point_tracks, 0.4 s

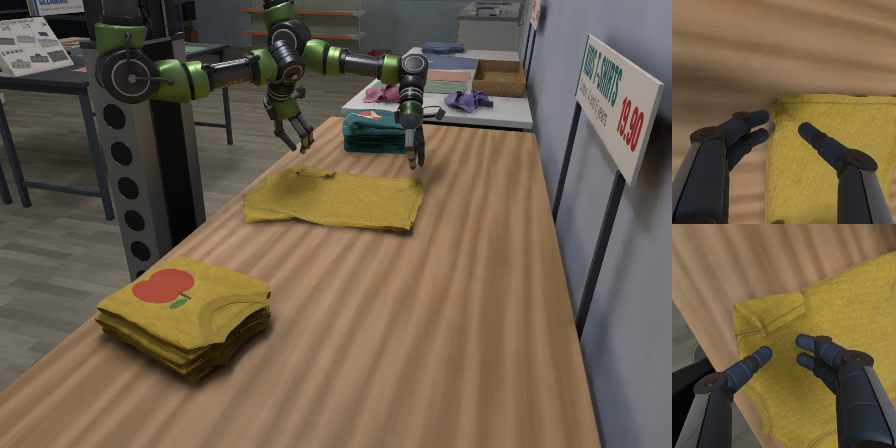R -98 -205 1304, 32 77 55, 77 13 -62, 25, tips 0 -22 146, 12 21 146, -12 21 147. L 203 -161 1288, 11 97 21, -33 24 -91, 32, tips 0 25 146, 12 -24 146, -12 -24 146. Base. Camera 504, 0 -89 -45
0: (279.9, 103.3, 1.238)
1: (291.2, 144.5, 1.318)
2: (303.8, 144.9, 1.290)
3: (0.000, -0.022, 0.146)
4: (0.012, 0.021, 0.146)
5: (-0.012, 0.021, 0.147)
10: (410.2, 113.5, 1.263)
11: (411.7, 162.1, 1.265)
12: (415.4, 159.6, 1.312)
13: (0.000, 0.025, 0.146)
14: (0.012, -0.024, 0.146)
15: (-0.012, -0.024, 0.146)
base: (0.000, 0.000, 0.000)

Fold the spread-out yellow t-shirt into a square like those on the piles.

0: (281.9, 109.6, 1.281)
1: (288.8, 150.5, 1.358)
2: (303.6, 149.7, 1.338)
10: (413.0, 119.5, 1.267)
11: (413.2, 168.0, 1.273)
12: (416.3, 164.8, 1.320)
